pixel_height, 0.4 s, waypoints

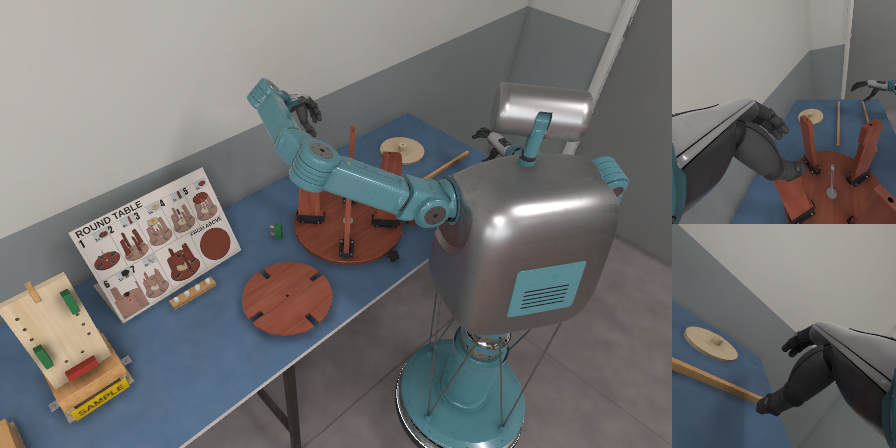R 556 1079 1522, -35 74 57, -32 -67 67, 84, tips 15 -3 124, 21 96 126, 4 96 125. L -49 797 1233, 49 87 2, -14 10 -98, 51, tips 15 -14 125, 21 -80 125, 4 -80 125. Base. Camera 1216, 1 70 72, 100 -2 0

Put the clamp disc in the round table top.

R479148137500500500500t500500500i500501500 L314115430497504507501t500500500i500500500m500500500
